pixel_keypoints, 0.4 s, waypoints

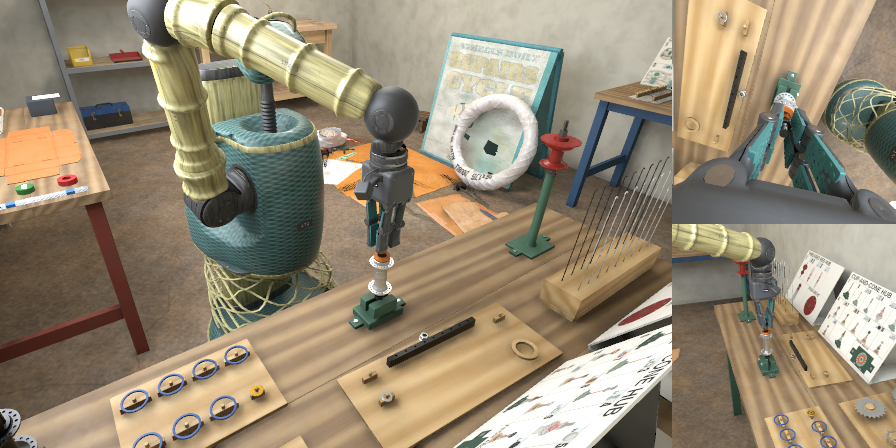R 89 25 783, 0 86 51, -57 -42 71, 13. Base. Camera 622, 0 -85 -52

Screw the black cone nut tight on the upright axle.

R551431503550528493543510512 B500500500
